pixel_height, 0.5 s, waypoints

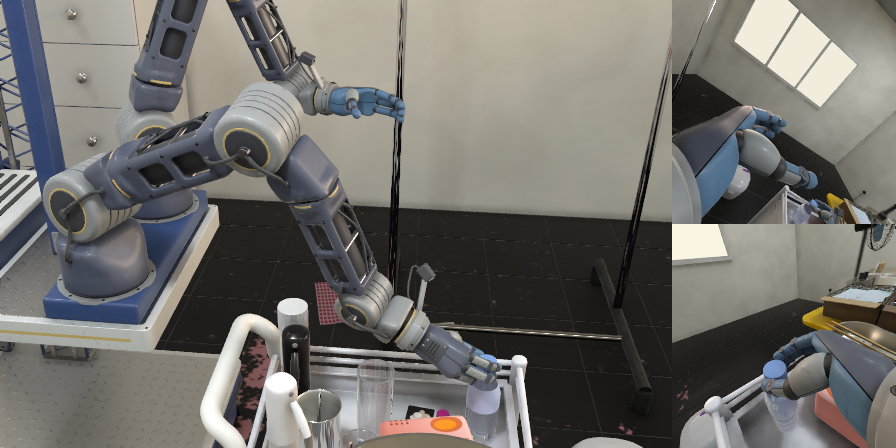R 233 759 947, 75 57 32, 40 0 -92, 27, tips 13 18 105, 20 57 106, 5 57 106, -8 34 56. L 78 481 1324, 36 4 -93, -93 0 -36, 74, tips 13 4 105, 18 -82 105, 3 -83 105, -10 -83 102. Camera 913, 0 48 88, 100 0 0

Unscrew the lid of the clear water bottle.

R484362154500500500481t504536485i498481494m499483492r500500497 L378109432500500500501t500500500i500499500m500500500r500500500
